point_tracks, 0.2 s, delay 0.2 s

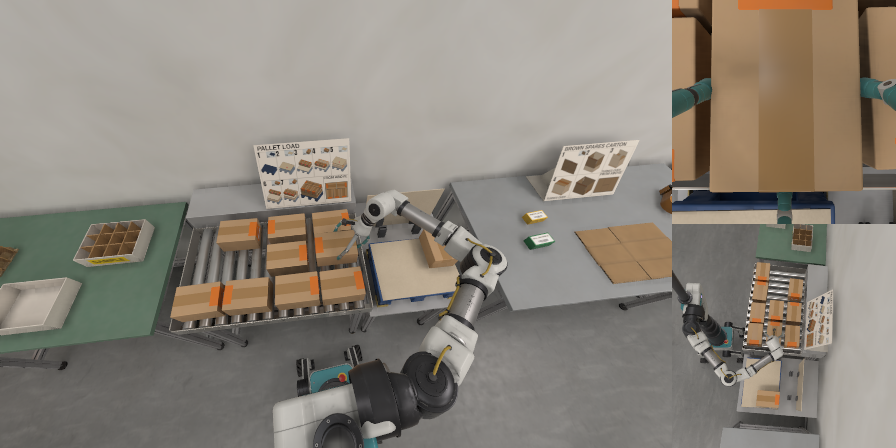R 37 94 1064, -40 54 74, 36 -66 66, 122, tips 0 -70 199, 62 37 200, -51 30 199. Base. Head -12 57. Camera 1066, 0 -54 -84
0: (356.3, 230.6, 0.975)
1: (337.8, 256.9, 1.017)
2: (348.7, 233.6, 1.111)
3: (0.000, -0.070, 0.199)
4: (0.062, 0.037, 0.200)
5: (-0.051, 0.030, 0.199)
base: (0.000, 0.000, 0.000)
head: (-0.209, 0.993)

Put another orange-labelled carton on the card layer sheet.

0: (376.3, 226.5, 0.918)
1: (351.6, 246.8, 0.980)
2: (369.6, 230.2, 1.052)
3: (0.000, -0.036, 0.199)
4: (0.016, 0.006, 0.196)
5: (-0.007, 0.004, 0.191)
